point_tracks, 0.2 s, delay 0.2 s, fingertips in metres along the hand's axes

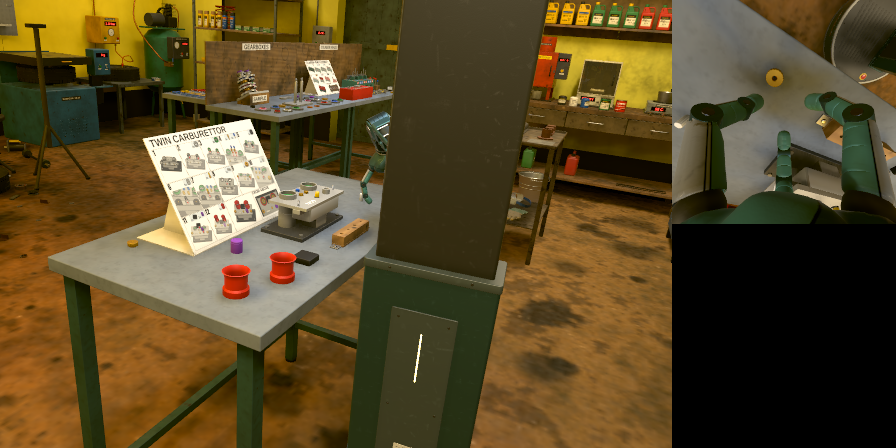R 139 -73 1605, -7 94 34, -48 27 -84, 56, tips 0 -36 152, 32 18 152, -32 18 153. Base. Camera 545, 7 -94 -35
0: (385.0, 160.0, 1.564)
1: (385.9, 195.9, 1.637)
2: (375.7, 201.8, 1.573)
3 thumb: (0.000, -0.036, 0.152)
4 index: (0.032, 0.018, 0.152)
5 middle: (-0.032, 0.018, 0.153)
base: (0.000, 0.000, 0.000)

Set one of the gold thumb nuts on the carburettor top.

0: (393.9, 167.7, 1.586)
1: (394.0, 202.6, 1.660)
2: (385.2, 209.0, 1.595)
4 index: (0.032, 0.019, 0.152)
